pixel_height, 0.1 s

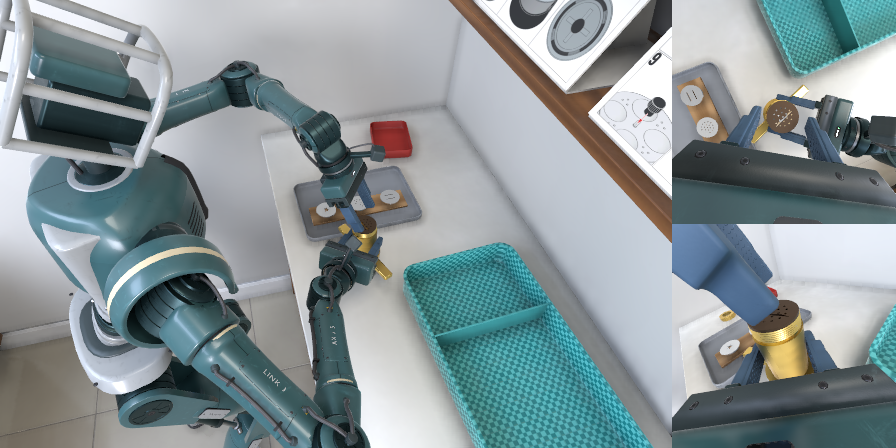R 50 810 670, 41 26 88, 91 -1 -42, 53. L 44 728 668, 39 91 -15, -36 0 -93, 62. Base. Camera 902, -1 75 66, 100 2 0

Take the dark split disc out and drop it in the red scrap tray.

R364237094500500500490 L361218158 B500500500
